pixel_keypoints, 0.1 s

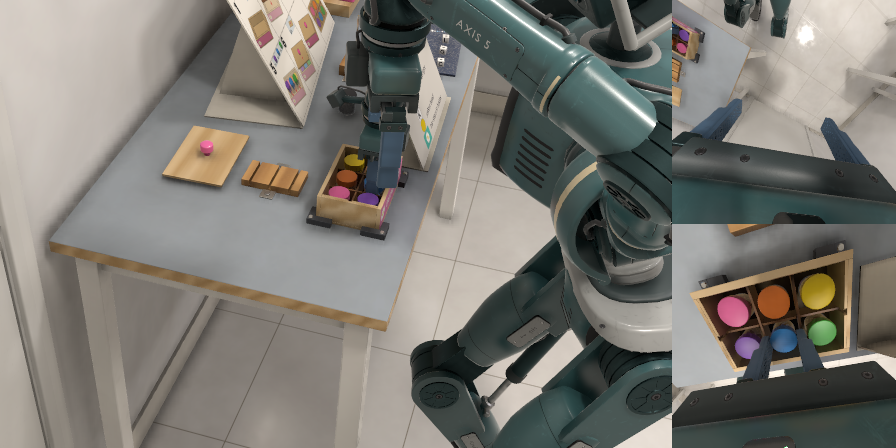R 67 -75 1617, -6 77 64, 27 -60 75, 34. L 50 -87 1020, -5 77 64, 5 64 -76, 110. Base. Camera 1024, 5 -77 -64

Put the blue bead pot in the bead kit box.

R545345500533451497543417504 L556228500 B500500500
